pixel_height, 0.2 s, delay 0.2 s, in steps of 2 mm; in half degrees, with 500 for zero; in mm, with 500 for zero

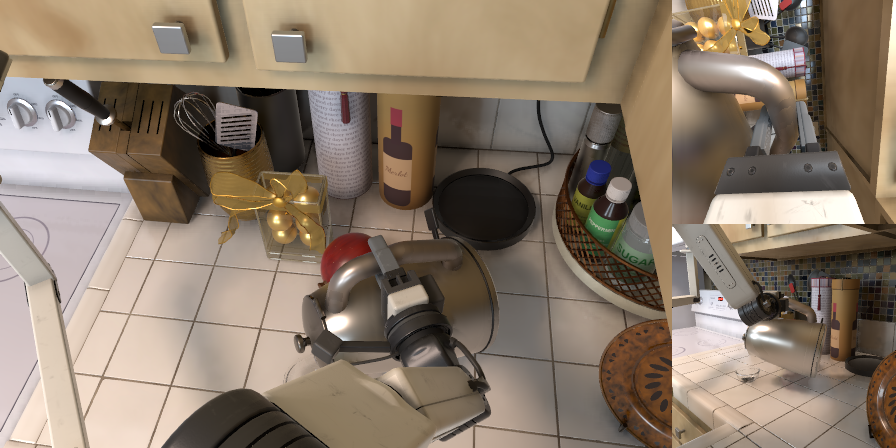R 10 549 409, -33 -1 94, 1 -100 0, 27. Camera 1740, -6 77 64, 100 7 0

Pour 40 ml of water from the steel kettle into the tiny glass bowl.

R376254597501500497491
